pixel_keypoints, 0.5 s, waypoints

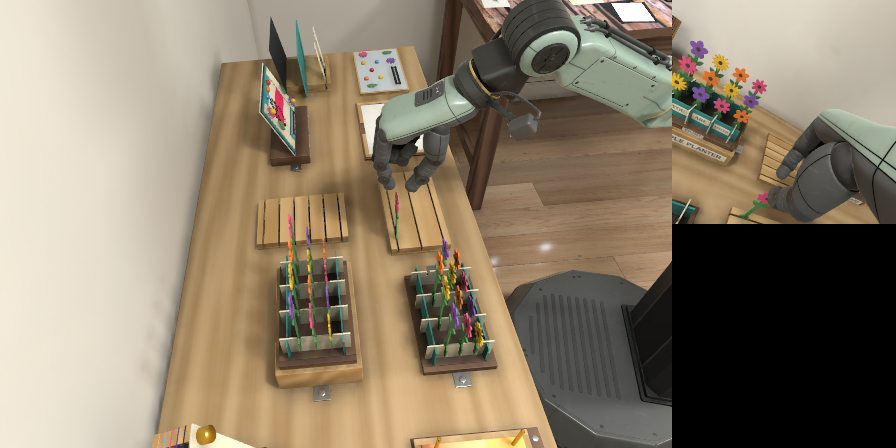R 98 -65 702, -5 66 75, -99 -13 5, 3, tips 20 40 149, 21 73 151, 8 52 89, -14 49 80. Base. Camera 658, -6 -66 -75

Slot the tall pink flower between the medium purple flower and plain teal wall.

R575344533566440529555438528t500500500i500500500m500500500r500500500 B500500500
